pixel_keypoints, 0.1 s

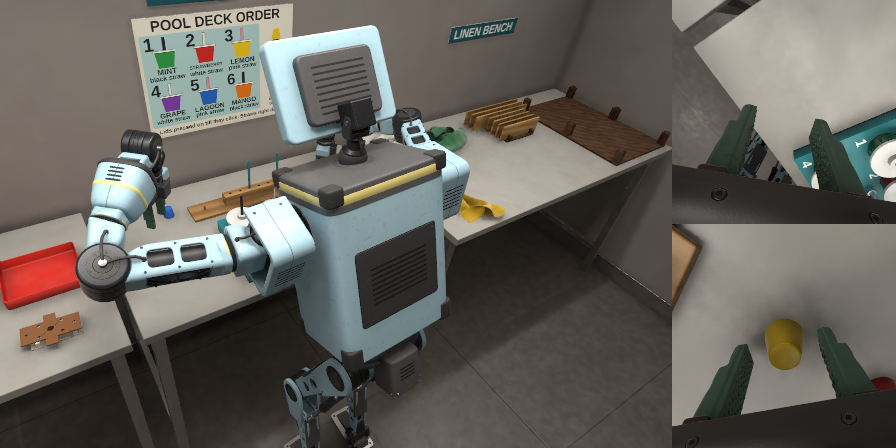R -50 -211 1887, -7 76 65, 15 -63 76, 56. L -455 -18 1239, -8 76 64, 18 -62 76, 46. Base. Camera 1086, 9 -76 -64

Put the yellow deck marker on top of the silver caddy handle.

R488383506485430506488414505 L313430500 B500500500
